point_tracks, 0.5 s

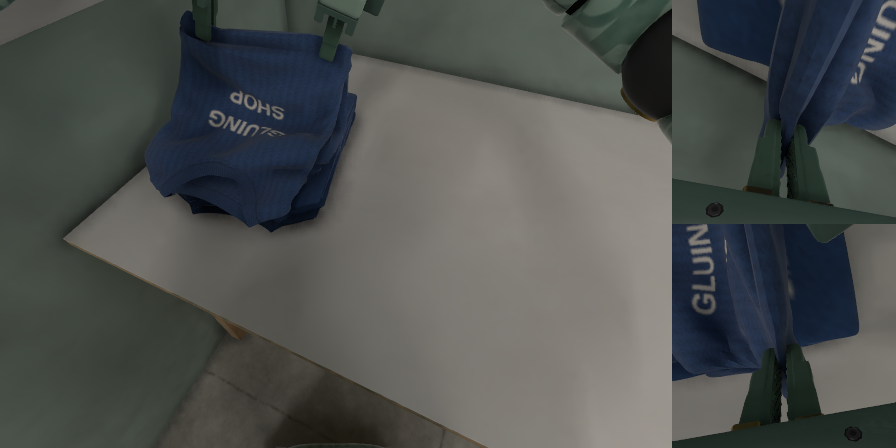R -9 -250 430, -26 27 93, 23 -91 33, 7. L -193 -293 455, -35 34 87, -24 87 -43, 7. Base. Head 0 54. Camera 1227, 0 -58 -81
0: (355.8, -48.1, 0.319)
1: (326.2, 52.1, 0.426)
2: (330.8, 38.5, 0.435)
10: (202.8, -68.2, 0.350)
11: (201.1, 31.5, 0.449)
12: (208.8, 20.7, 0.461)
base: (0.000, 0.000, 0.000)
head: (-0.001, 0.948)

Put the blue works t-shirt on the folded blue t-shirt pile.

0: (370.2, -26.3, 0.357)
1: (343.3, 55.7, 0.469)
2: (346.8, 42.7, 0.475)
10: (227.6, -46.1, 0.385)
11: (228.4, 37.2, 0.493)
12: (233.7, 25.5, 0.501)
head: (-0.001, 0.950)
